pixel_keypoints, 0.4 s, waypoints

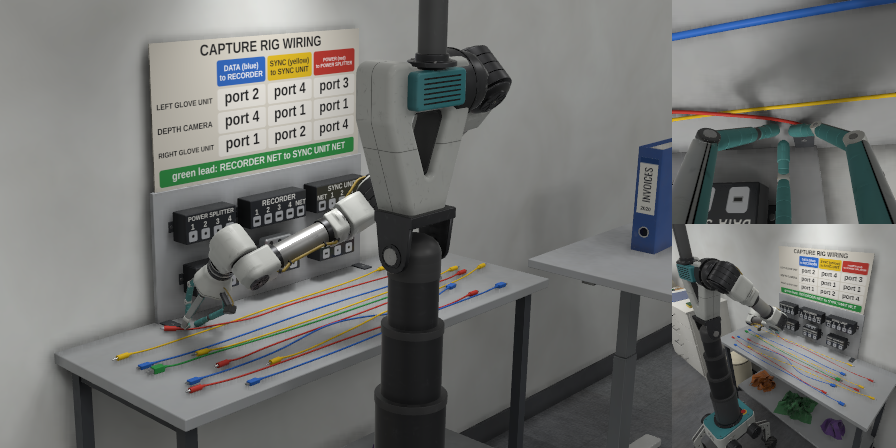R -330 223 2355, -39 61 69, -92 -26 -30, 13, tips 0 -13 199, 10 7 199, -12 6 199. Base. Camera 843, 1 -97 -26

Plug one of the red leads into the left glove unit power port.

R376604494369650495352644494t500500500i502499501m500499500 B500500500
